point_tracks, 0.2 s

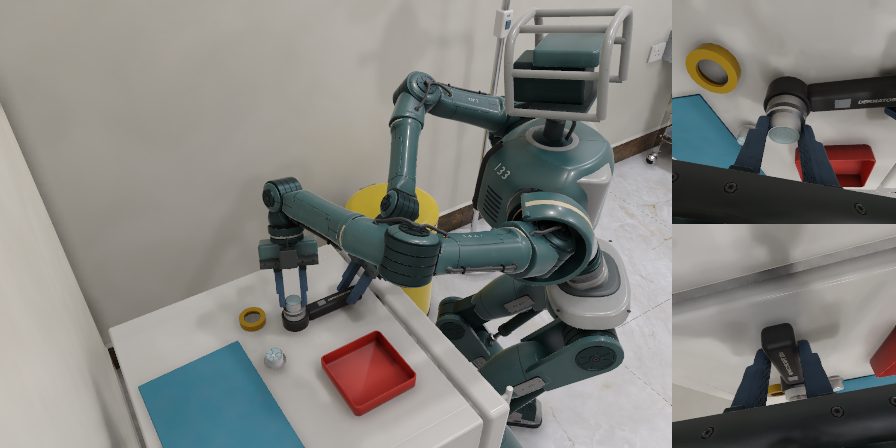R 25 141 1216, -48 82 30, 48 54 -69, 30. L -84 147 1149, 7 97 25, 99 -9 6, 31. Base. Camera 892, -3 -78 -62
0: (376.1, 244.1, 1.180)
1: (341.1, 284.0, 1.233)
2: (353.1, 298.8, 1.199)
10: (286.4, 239.2, 1.119)
11: (305.3, 296.9, 1.150)
12: (279.1, 299.5, 1.148)
base: (0.000, 0.000, 0.000)

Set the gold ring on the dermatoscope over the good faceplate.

0: (376.2, 244.0, 1.180)
1: (342.9, 285.9, 1.229)
2: (351.5, 296.6, 1.204)
10: (286.7, 241.5, 1.123)
11: (303.5, 299.1, 1.154)
12: (281.4, 301.3, 1.151)
